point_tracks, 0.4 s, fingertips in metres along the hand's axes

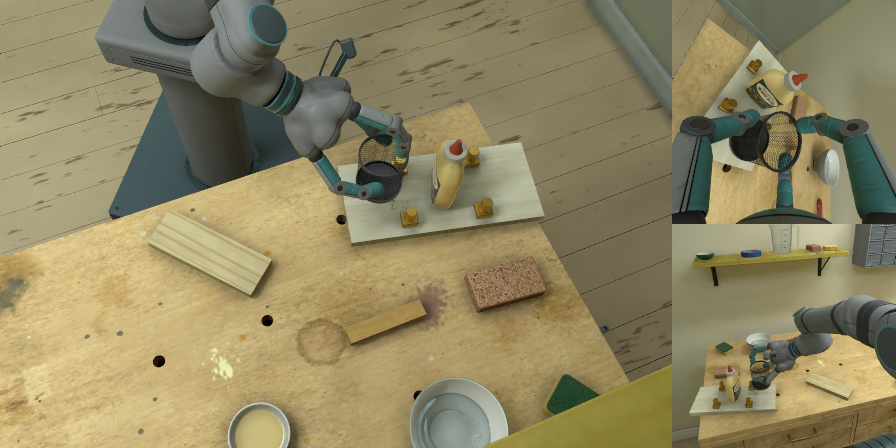R 80 -103 962, 78 40 48, 11 66 -74, 65, tips 0 -48 179, 25 15 173, -42 26 179. Camera 1003, 2 -41 -91
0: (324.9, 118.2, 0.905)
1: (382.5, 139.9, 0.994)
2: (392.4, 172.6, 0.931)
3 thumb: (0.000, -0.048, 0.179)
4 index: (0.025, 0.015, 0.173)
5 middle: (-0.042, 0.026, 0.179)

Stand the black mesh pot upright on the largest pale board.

0: (322.8, 129.7, 0.934)
1: (380.0, 152.2, 1.017)
2: (387.2, 179.2, 0.966)
3 thumb: (0.000, -0.033, 0.174)
4 index: (0.025, 0.014, 0.173)
5 middle: (-0.028, 0.007, 0.173)
